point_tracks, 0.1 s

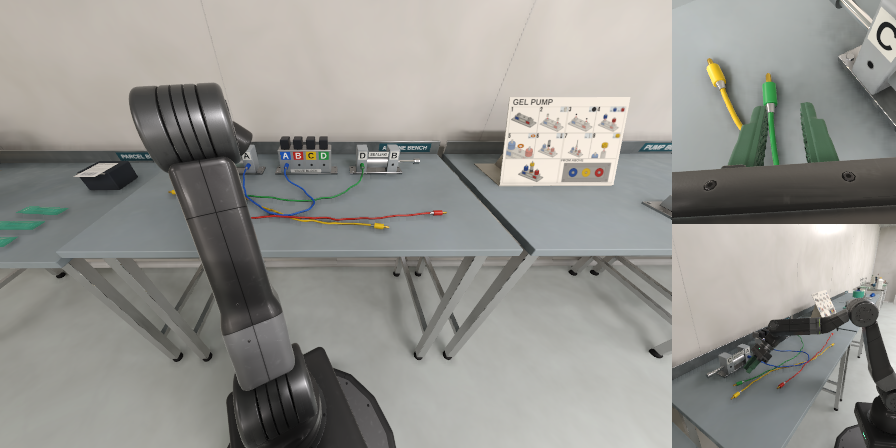R -441 -175 779, -71 29 64, 41 -58 71, 27. Base. Camera 416, 0 -77 -63
0: (221.3, 155.8, 0.702)
1: (202.5, 175.5, 0.762)
2: (213.5, 169.8, 0.796)
base: (0.000, 0.000, 0.000)

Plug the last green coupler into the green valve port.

0: (215.4, 158.4, 0.708)
1: (196.2, 178.1, 0.765)
2: (206.9, 172.1, 0.799)
